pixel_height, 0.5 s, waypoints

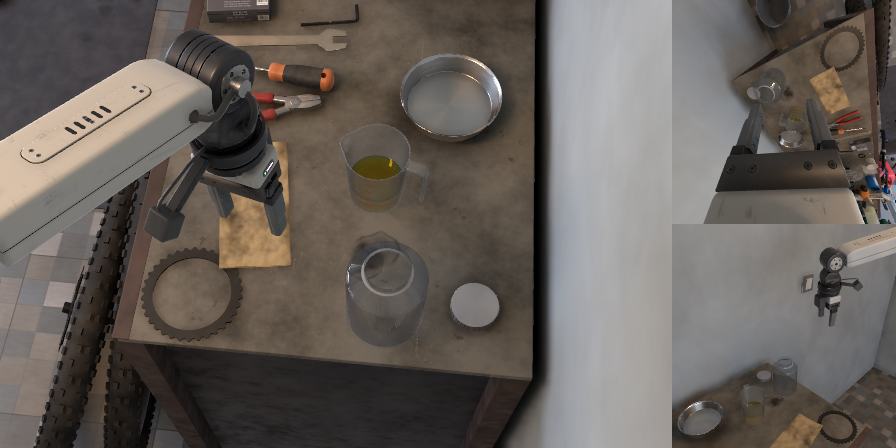R -98 775 413, 8 98 -17, -90 15 41, 50. Camera 1136, -2 89 46, 100 2 0

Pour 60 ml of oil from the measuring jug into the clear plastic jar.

R309174295475437493500
